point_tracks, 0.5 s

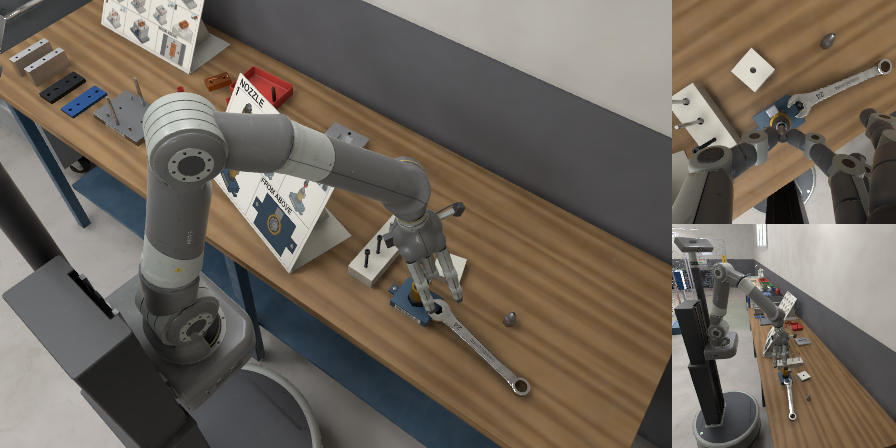R 190 83 1237, 26 54 80, 29 75 -60, 7, tips 0 -18 175, 30 94 176, 0 12 178, -30 94 176. Base. Camera 1237, 1 -58 -81
0: (416.1, 232.4, 1.141)
1: (422.2, 257.4, 1.245)
2: (427.0, 267.4, 1.229)
3: (0.000, -0.018, 0.175)
4: (0.030, 0.094, 0.176)
5: (0.000, 0.012, 0.178)
6: (-0.030, 0.094, 0.176)
base: (0.000, 0.000, 0.000)

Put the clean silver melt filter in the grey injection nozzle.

0: (416.4, 233.8, 1.144)
1: (422.7, 260.0, 1.246)
2: (426.3, 267.4, 1.234)
3: (0.000, -0.010, 0.173)
5: (0.000, 0.000, 0.173)
